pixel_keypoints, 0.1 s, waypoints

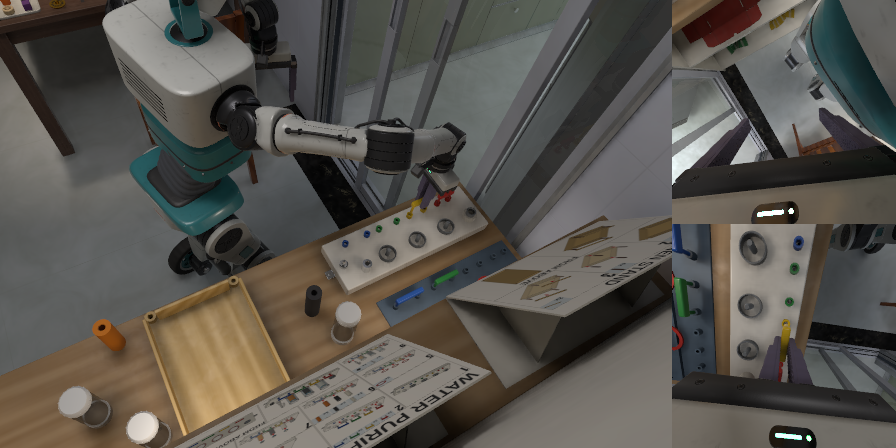R 243 -65 1321, -9 52 85, -48 -77 42, 13. L -192 -348 1298, -8 52 85, -98 13 -18, 128. Base. Camera 1164, 9 -52 -85

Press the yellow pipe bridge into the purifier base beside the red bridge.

R596425499587468501582460497 L428259500403313500456308499 B500500500
